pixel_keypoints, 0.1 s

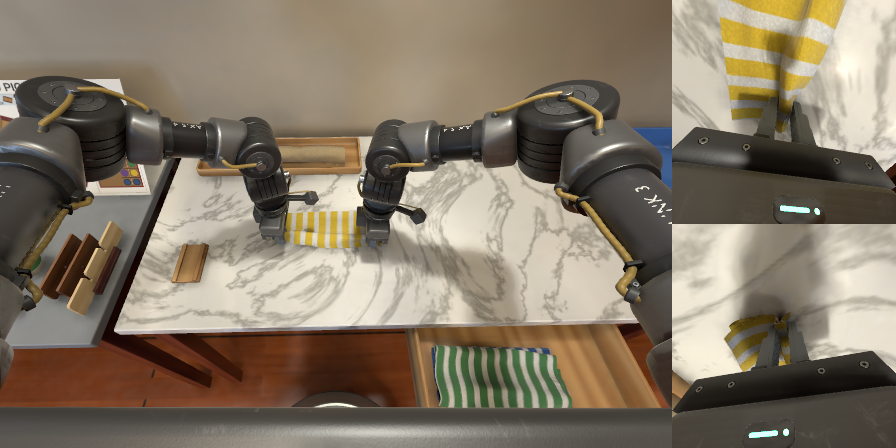R 90 36 756, -1 54 84, -5 84 -54, 14. L -135 28 764, 0 54 84, -4 84 -54, 19. Base. Head 0 54. Camera 1472, 0 -58 -81

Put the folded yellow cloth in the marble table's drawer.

R541477507535512504535525509 L437471508445521509446505504 B500500500 E501500
